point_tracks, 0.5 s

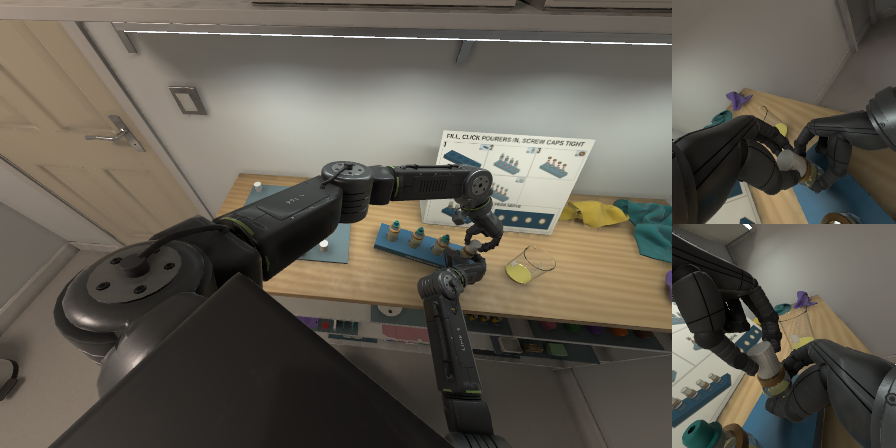R 376 90 648, 27 -40 88, 95 24 -18, 29, tips 13 18 104, 20 59 105, 5 59 105, -9 36 47, -18 35 42. L 377 55 606, 0 62 79, -90 -34 27, 20, tips 13 -23 104, 20 -56 106, 5 -55 105, -9 -35 47, -18 -35 43. Base. Head 36 52. Camera 1474, 0 -61 -79
0: (477.2, 279.6, 0.542)
1: (456.2, 251.8, 0.652)
2: (474.0, 256.2, 0.643)
3: (0.013, 0.018, 0.104)
4: (0.020, 0.059, 0.105)
5: (0.005, 0.059, 0.105)
6: (-0.009, 0.036, 0.047)
7: (-0.018, 0.035, 0.042)
10: (500.0, 214.8, 0.512)
11: (466.3, 240.7, 0.612)
12: (482.2, 246.2, 0.601)
13: (0.013, -0.023, 0.104)
14: (0.020, -0.056, 0.106)
15: (0.005, -0.055, 0.105)
16: (-0.009, -0.035, 0.047)
17: (-0.018, -0.035, 0.043)
base: (0.000, 0.000, 0.000)
head: (0.626, 0.910)

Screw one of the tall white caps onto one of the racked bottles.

0: (477.1, 279.7, 0.542)
1: (458.8, 252.5, 0.651)
2: (471.2, 255.6, 0.644)
3: (0.015, 0.048, 0.094)
4: (0.019, 0.045, 0.101)
5: (0.004, 0.045, 0.100)
10: (499.5, 214.9, 0.511)
11: (466.8, 247.3, 0.598)
12: (480.5, 240.0, 0.613)
13: (0.013, -0.016, 0.105)
14: (0.020, -0.063, 0.106)
15: (0.006, -0.062, 0.105)
16: (-0.009, -0.035, 0.048)
17: (-0.018, -0.034, 0.044)
